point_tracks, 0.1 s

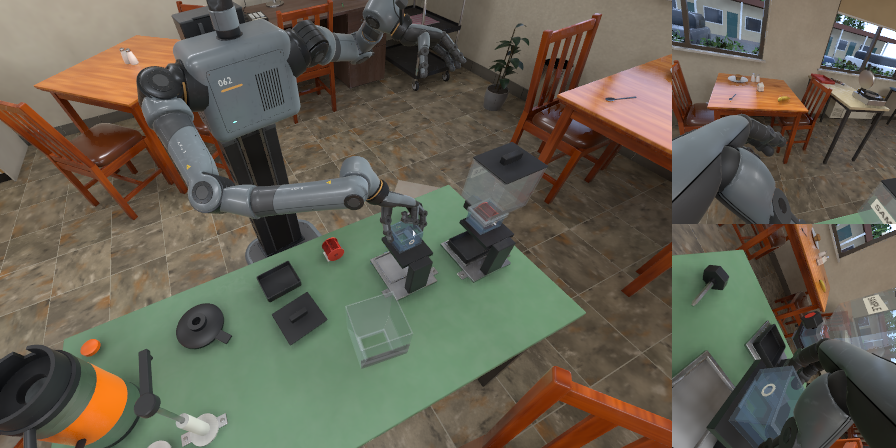R 183 19 848, 25 90 35, 90 -35 24, 71, tips 16 3 123, 28 91 125, 6 90 124, -14 42 57. L 286 -424 852, 38 92 7, -89 39 -24, 96, tips 17 13 122, 29 -106 123, 6 -107 125, -18 -107 121. Base. Camera 840, -7 -65 -76
0: (394.8, 188.3, 0.805)
1: (388.6, 236.3, 0.836)
2: (417.4, 224.3, 0.859)
3: (0.016, 0.003, 0.123)
4: (0.028, 0.091, 0.125)
5: (0.006, 0.090, 0.124)
6: (-0.014, 0.042, 0.057)
10: (424.6, 23.3, 0.844)
11: (423.0, 71.8, 0.838)
12: (457.8, 60.4, 0.866)
13: (0.017, 0.013, 0.122)
14: (0.029, -0.106, 0.123)
15: (0.006, -0.107, 0.125)
16: (-0.018, -0.107, 0.121)
base: (0.000, 0.000, 0.000)

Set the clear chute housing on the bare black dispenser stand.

0: (394.2, 181.8, 0.796)
1: (384.7, 231.9, 0.825)
2: (420.1, 217.3, 0.852)
3: (0.017, -0.008, 0.123)
4: (0.029, 0.101, 0.125)
5: (0.006, 0.101, 0.124)
6: (-0.014, 0.041, 0.062)
10: (424.5, 23.2, 0.844)
11: (422.9, 71.8, 0.838)
12: (457.7, 60.4, 0.866)
